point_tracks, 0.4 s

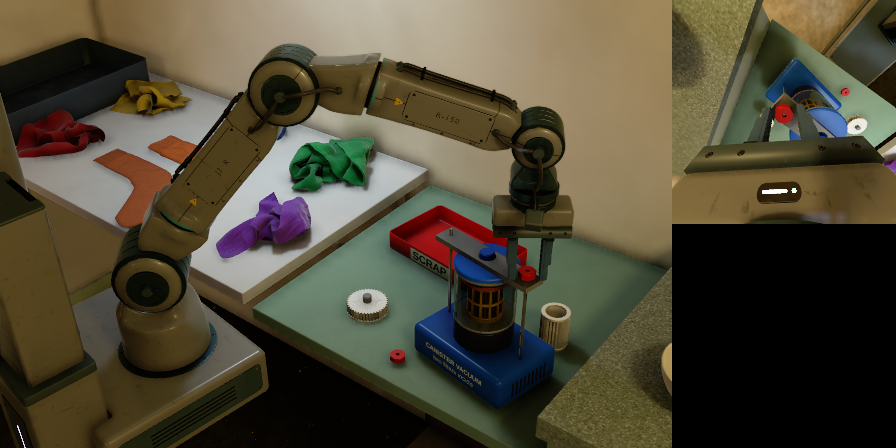R 289 70 1296, 6 84 54, -99 -1 12, 35. Base. Camera 1792, -5 -84 -54
0: (531.8, 201.5, 1.231)
1: (545.0, 269.8, 1.292)
2: (507.9, 269.3, 1.299)
base: (0.000, 0.000, 0.000)

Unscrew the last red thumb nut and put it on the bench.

0: (531.6, 201.6, 1.233)
1: (538.8, 278.5, 1.276)
2: (513.9, 260.9, 1.317)
